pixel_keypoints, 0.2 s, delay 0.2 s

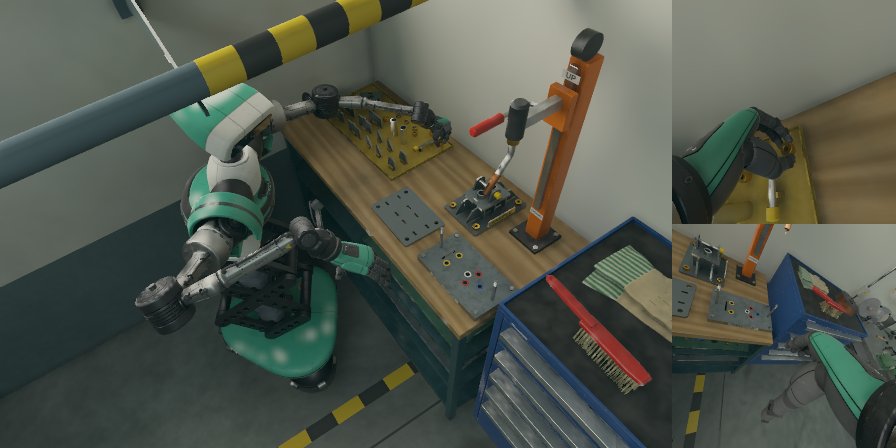R 64 123 1125, 15 64 76, 99 -9 -12, 96, tips 15 -12 123, 21 106 124, 4 106 125, -13 107 122, -28 104 102. L 394 -309 1732, 14 63 77, -70 61 -37, 14, tips 16 -32 124, 24 -61 125, 6 -60 125, -9 -40 58, -21 -39 53. Base. Camera 1217, -15 -64 -76

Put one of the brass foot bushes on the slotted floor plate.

R520529500 L593353471591392476594388472t501484494i499509497m500509496r499498498l500499499 B500500500
